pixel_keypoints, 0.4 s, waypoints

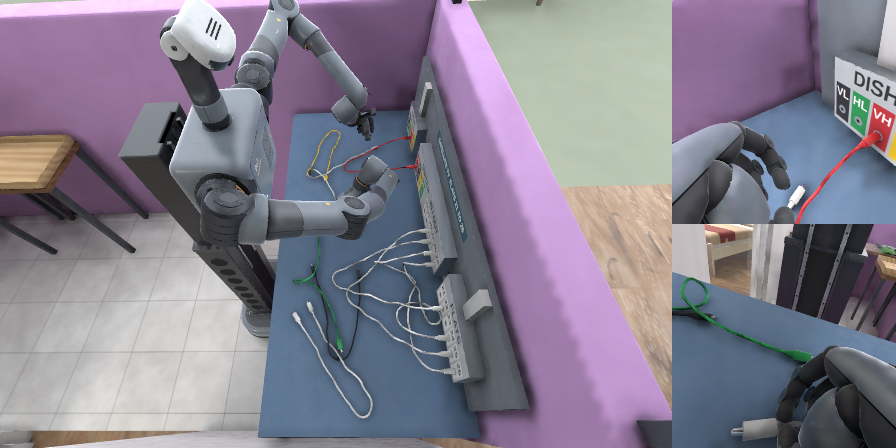R 45 -11 1144, 11 83 54, -99 8 8, 0, tips 16 36 107, 24 52 108, 6 44 69, -13 40 61. L 137 -352 1216, 42 58 69, -12 79 -60, 6, tips 17 -30 107, 25 -62 109, 6 -44 75, -13 -40 66. Base. Camera 984, -4 -53 -85

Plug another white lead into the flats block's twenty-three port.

R513463424522506426516508425t503510496i499491495m500500495r500501497 L522330500533369503533366497t500500501i500500500m500500500r500500500 B500500500
